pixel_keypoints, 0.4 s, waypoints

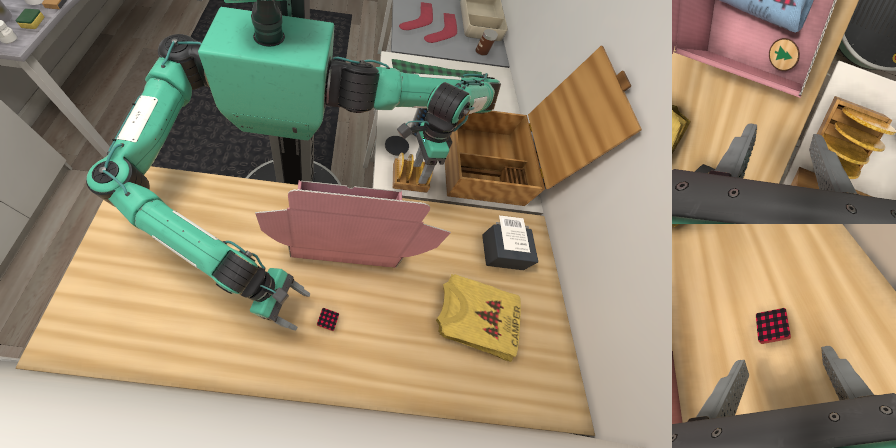R -95 215 794, 56 55 62, -33 83 -44, 77. L 236 -148 875, -9 60 80, -7 -80 59, 56. Base. Camera 888, 7 -46 -89

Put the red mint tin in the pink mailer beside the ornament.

R454607534490609530477663532 L597367500 B500500500
